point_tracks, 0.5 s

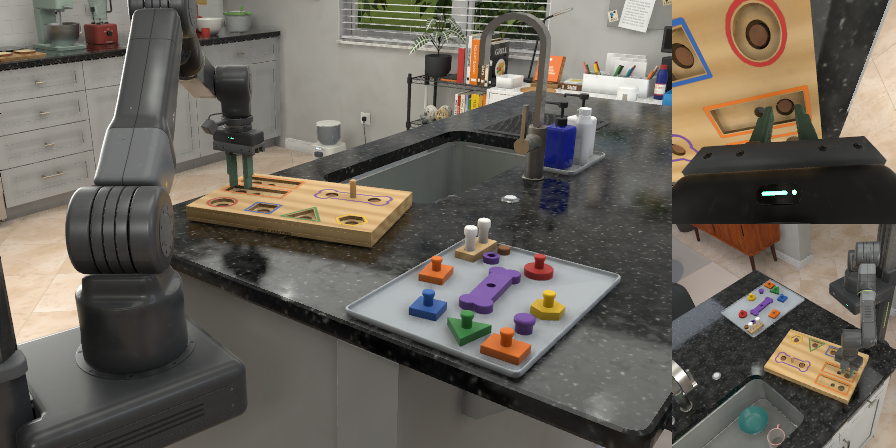R -216 -96 1619, 1 94 35, -86 -17 48, 30. Base. Camera 531, -1 -94 -35
0: (236.8, 128.8, 1.577)
1: (248.6, 182.3, 1.607)
2: (231.1, 179.2, 1.631)
base: (0.000, 0.000, 0.000)

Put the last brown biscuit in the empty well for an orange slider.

0: (269.1, 114.3, 1.521)
1: (280.5, 170.1, 1.550)
2: (262.2, 166.9, 1.575)
